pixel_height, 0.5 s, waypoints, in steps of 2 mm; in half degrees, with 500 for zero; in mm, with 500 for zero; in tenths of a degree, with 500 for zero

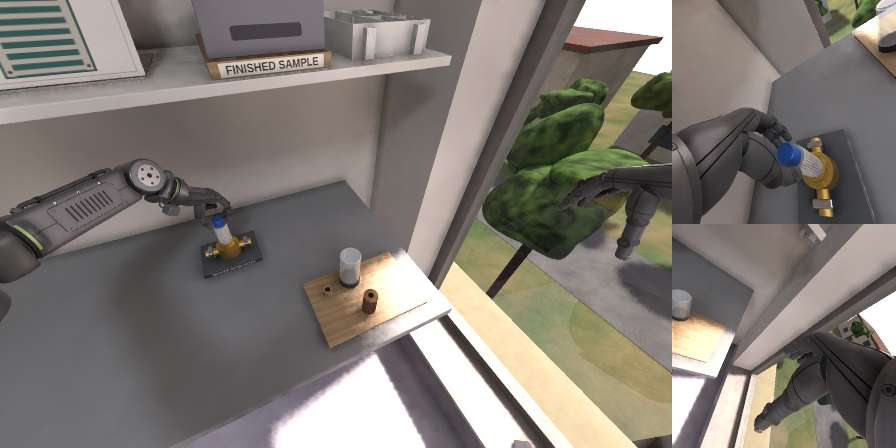R 360 251 259, 0 100 0, -6 0 100, 81, tips 13 -10 103, 18 89 104, 3 90 105, -11 90 102, -24 88 86. L -308 456 489, 3 100 0, -64 2 -77, 34, tips 12 -16 104, 21 -63 105, 4 -61 105, -8 -35 48, -18 -35 43. Base. Camera 1415, 0 69 72, 100 0 0

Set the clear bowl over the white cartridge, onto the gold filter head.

R592224582 L216214490500500500525t500514500i499486500m502484500r500501507l501502506 B500500500
